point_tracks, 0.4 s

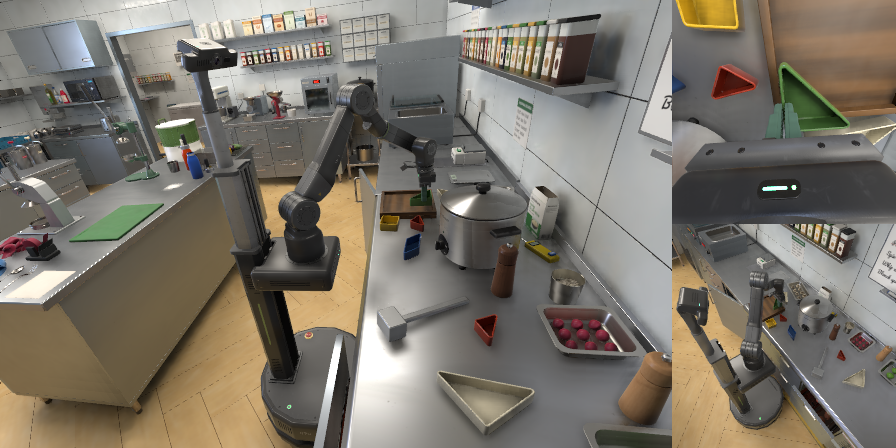R 385 -113 1408, 11 87 47, 17 -49 86, 3. Base. Camera 715, -11 -87 -48
0: (423.6, 171.0, 1.351)
1: (423.2, 198.2, 1.399)
2: (422.8, 196.0, 1.418)
base: (0.000, 0.000, 0.000)

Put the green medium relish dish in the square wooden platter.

0: (423.6, 172.5, 1.354)
1: (423.2, 199.3, 1.403)
2: (422.9, 197.4, 1.420)
